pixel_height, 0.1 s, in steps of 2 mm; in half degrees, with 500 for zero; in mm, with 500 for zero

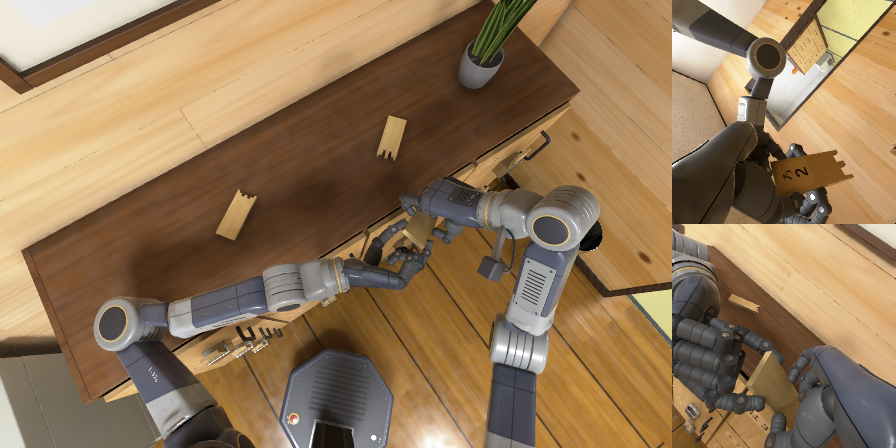R 161 625 189, -17 99 -5, -78 -10 62, 25, tips 17 20 106, 16 75 107, 6 45 63, -10 43 56, -22 41 51. L 140 598 158, 64 -13 76, -77 -13 63, 25, tips 15 -19 124, 15 -74 125, 6 -44 68, -10 -40 60, -21 -39 54. Camera 2035, 1 96 29, 100 -1 0

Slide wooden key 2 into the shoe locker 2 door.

R421223705500500500497t500501501i500498500m500500500r500499500l501499501 L413235719500500500486t501486498i502514497m500500497r500499497l500500499
